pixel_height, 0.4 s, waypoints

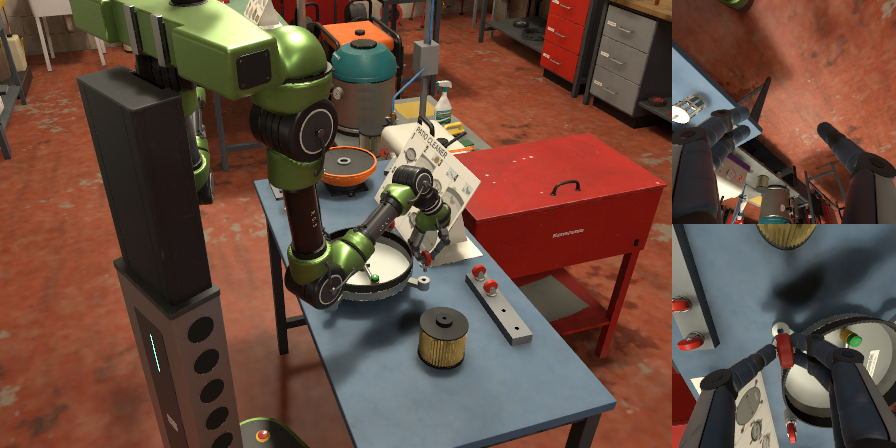R 220 939 1274, -8 100 -2, -95 -8 -29, 13, tips 0 -16 145, 12 14 146, -12 15 147. L -485 829 1756, 4 99 15, -92 -2 38, 74, tips 0 46 146, 12 -45 147, -12 -45 146. Base. Camera 1099, -1 55 84, 100 2 0

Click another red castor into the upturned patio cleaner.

R426258148500500500487t500516493i500487495m500485494 L186139270500500500501t500500500i500500500m500500500 B500500500
